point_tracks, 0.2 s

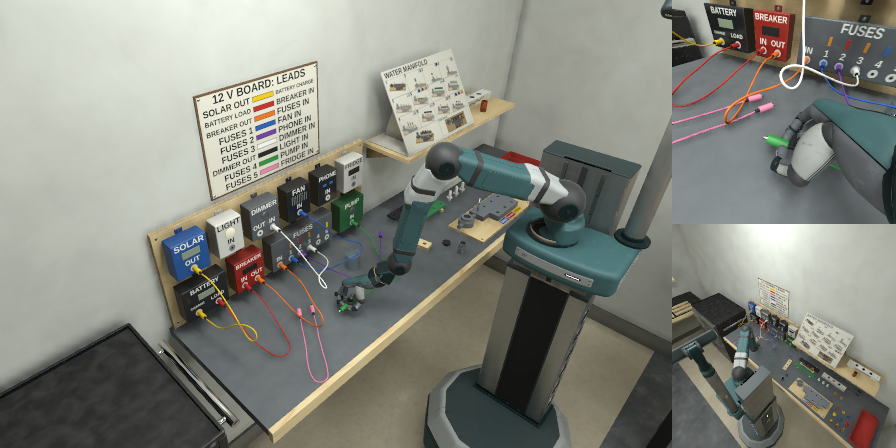R 27 270 1531, -34 93 11, -74 -34 58, 1, tips 17 35 106, 18 58 107, 6 43 68. Base. Camera 1951, 0 -82 -57
0: (356.6, 273.5, 1.518)
1: (346.0, 310.0, 1.525)
2: (341.2, 307.1, 1.537)
3: (0.017, 0.035, 0.106)
4: (0.018, 0.058, 0.107)
5: (0.006, 0.043, 0.068)
base: (0.000, 0.000, 0.000)

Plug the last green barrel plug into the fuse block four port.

0: (356.7, 271.3, 1.513)
1: (346.0, 307.9, 1.521)
2: (341.2, 305.1, 1.532)
3: (0.019, 0.040, 0.103)
4: (0.020, 0.052, 0.104)
5: (0.006, 0.043, 0.065)
